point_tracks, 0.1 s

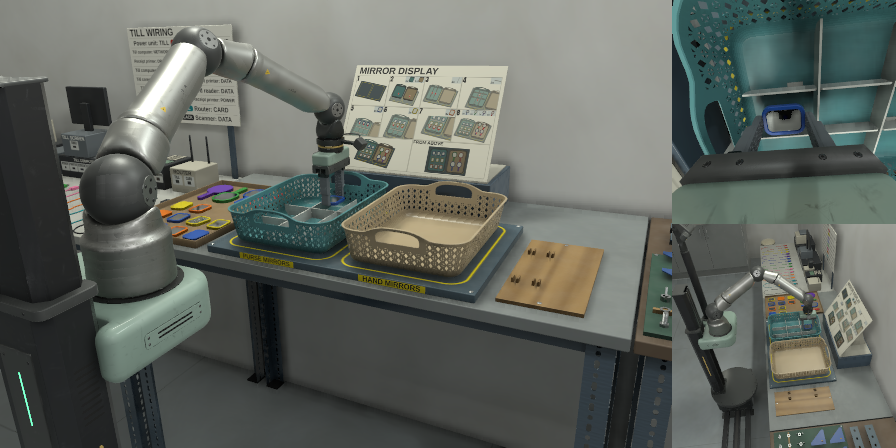R -8 -69 1496, 4 94 34, -48 31 -82, 59. Base. Camera 479, -4 -94 -33
0: (330.0, 149.4, 1.456)
1: (339.4, 191.6, 1.528)
2: (324.2, 200.2, 1.464)
base: (0.000, 0.000, 0.000)

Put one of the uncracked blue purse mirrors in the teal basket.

0: (330.3, 157.7, 1.463)
1: (339.3, 199.6, 1.534)
2: (325.0, 208.0, 1.473)
